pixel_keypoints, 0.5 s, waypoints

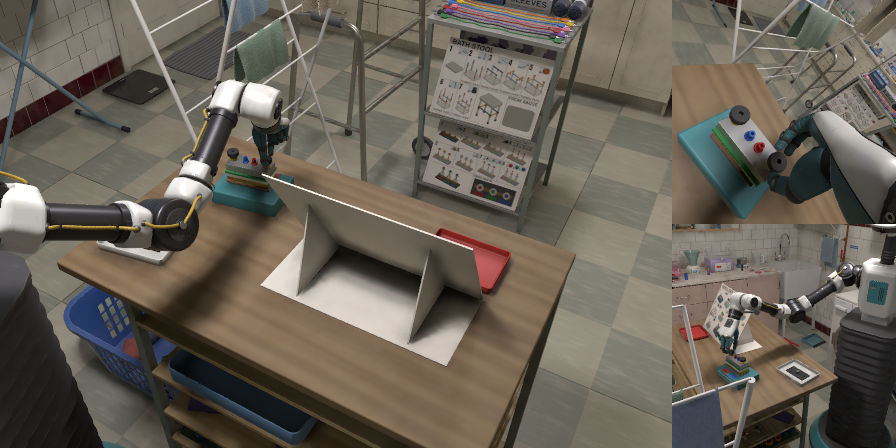R -161 -157 1508, 0 77 64, 0 -64 77, 30, tips 16 24 124, 24 69 125, 6 69 125, -9 40 58, -22 40 54. Base. Camera 993, -1 -76 -65

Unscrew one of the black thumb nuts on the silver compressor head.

R426331501418403508441394495t499500500m500500500r500500505l501499506 B500500500
